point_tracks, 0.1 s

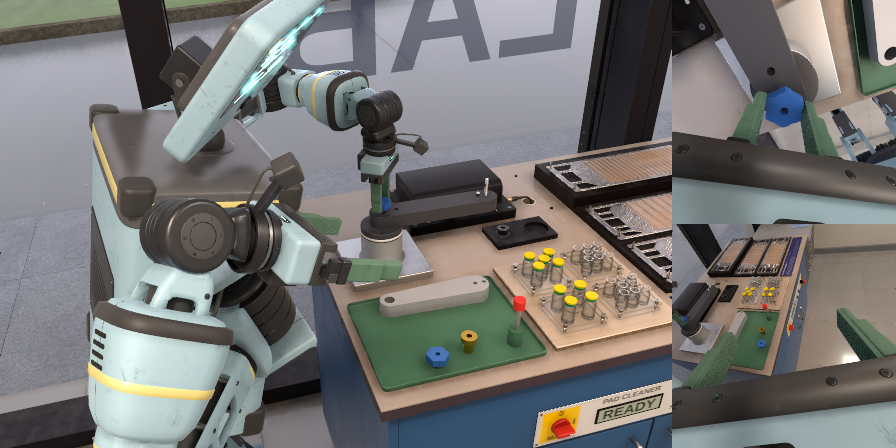R 25 26 738, 80 8 60, 53 39 -75, 110. L 96 -48 1400, 5 85 53, -37 51 -78, 39. Base. Camera 860, -5 -85 -52
0: (265.8, 239.1, 0.666)
1: (327.1, 223.4, 0.787)
2: (391.1, 271.2, 0.689)
10: (378.9, 150.0, 1.337)
11: (375.3, 207.3, 1.378)
12: (384.1, 194.2, 1.423)
base: (0.000, 0.000, 0.000)

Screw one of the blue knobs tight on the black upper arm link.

0: (266.1, 239.2, 0.667)
1: (327.5, 223.3, 0.787)
2: (391.5, 271.2, 0.689)
10: (379.4, 149.9, 1.337)
11: (374.7, 208.8, 1.372)
12: (385.5, 192.6, 1.429)
